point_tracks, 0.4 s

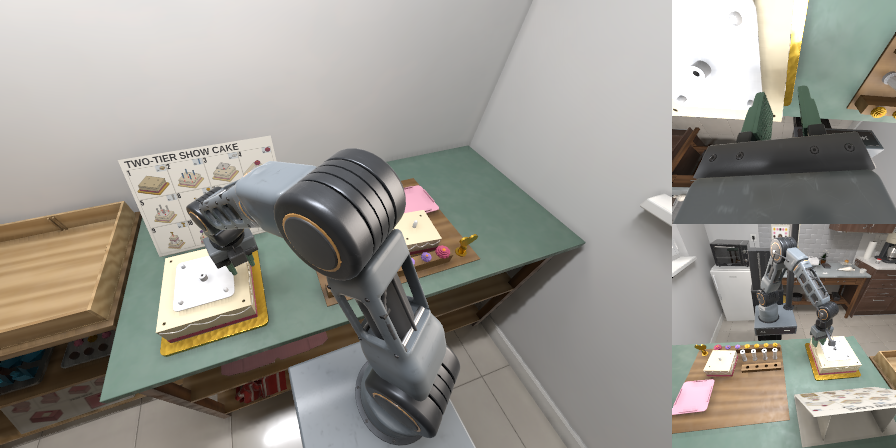R -234 95 636, -2 64 77, 83 -42 36, 34. Base. Camera 683, 0 -66 -75
0: (224.6, 231.6, 0.544)
1: (229.0, 266.8, 0.626)
2: (250.2, 256.5, 0.646)
base: (0.000, 0.000, 0.000)

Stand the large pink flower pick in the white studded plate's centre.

0: (282.2, 225.8, 0.566)
1: (279.2, 260.5, 0.648)
2: (298.2, 250.7, 0.668)
